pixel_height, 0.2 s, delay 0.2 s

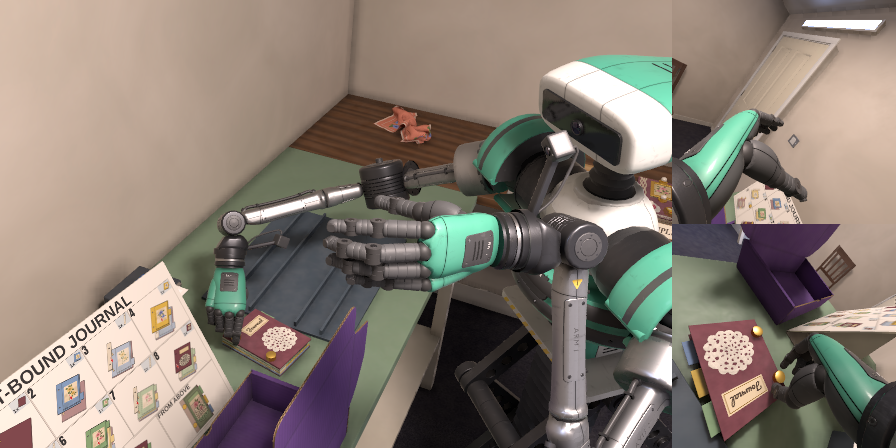R -146 934 974, -1 100 -1, 5 -1 -100, 14, tips 15 26 124, 15 68 126, 7 44 74, -10 40 66, -21 39 59. L 50 370 563, -89 11 44, 45 22 86, 96, tips 15 12 123, 21 -106 124, 4 -106 125, -13 -107 122, -28 -104 102. Base. Camera 979, 3 56 83, 100 -6 0

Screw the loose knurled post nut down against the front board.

R236331044500500500494t500504500i500495500m500500500r500500499l501500499 L363215610 B500500500
